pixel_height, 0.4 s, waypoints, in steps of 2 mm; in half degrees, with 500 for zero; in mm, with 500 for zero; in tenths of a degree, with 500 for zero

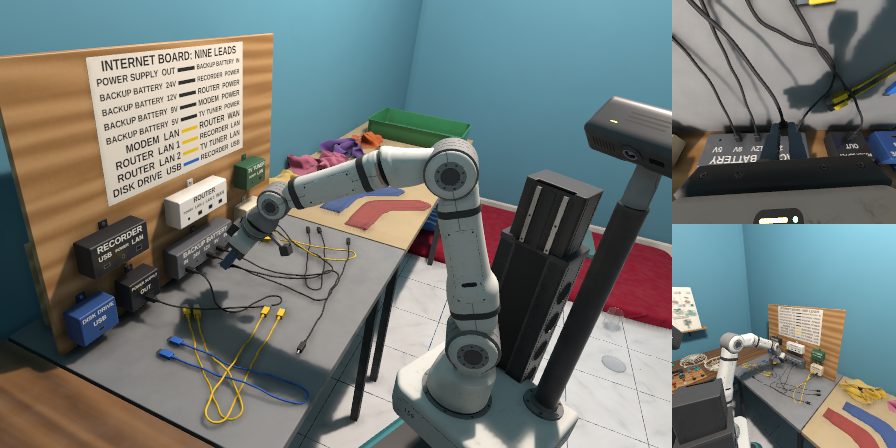R -202 612 912, -51 85 14, -27 -1 -96, 11. Base. Camera 1457, 5 47 88, 100 -10 0

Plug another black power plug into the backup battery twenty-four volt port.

R212262410501516500489 B500500500
